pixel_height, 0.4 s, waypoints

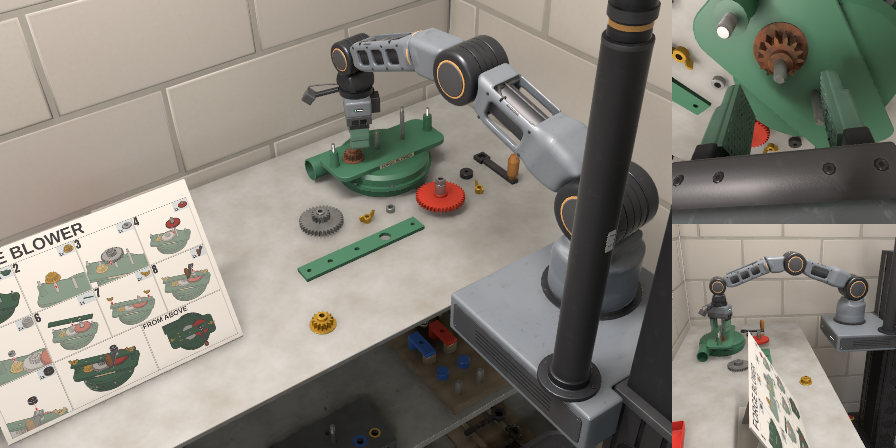R -14 885 1430, 0 100 0, -8 0 100, 56. Base. Camera 1015, -4 62 78, 100 7 0

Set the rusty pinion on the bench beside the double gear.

R351143106501499499500
